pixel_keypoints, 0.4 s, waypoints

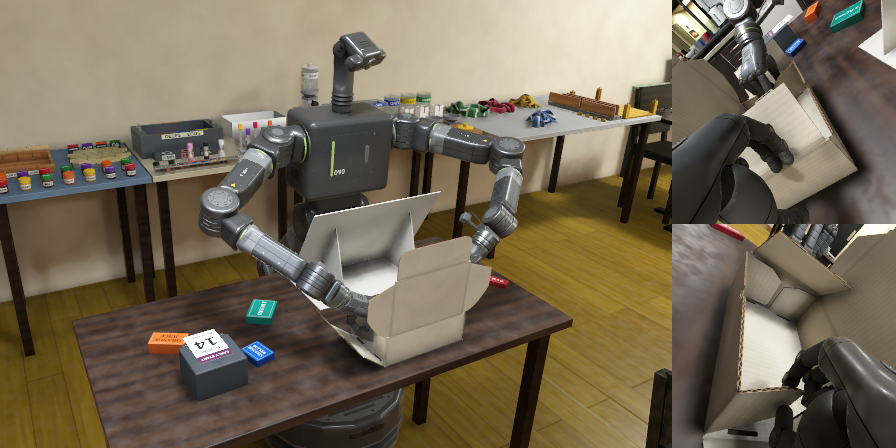R 88 269 1513, 19 87 45, 97 -25 7, 0, tips 16 36 105, 20 54 107, 6 48 65, -11 43 56, -22 41 51. L 300 171 1612, -19 94 28, 82 -1 58, 41, tips 15 -16 124, 23 -71 124, 6 -72 124, -10 -40 66, -21 -39 60. Base. Camera 885, 3 -92 -40

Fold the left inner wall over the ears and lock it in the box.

R525611506528671508537667509t502504497i500493495m500499500r501499500l501500501 L608553494613609502591618500t500500500i501488502m500486503r500500499l501500500
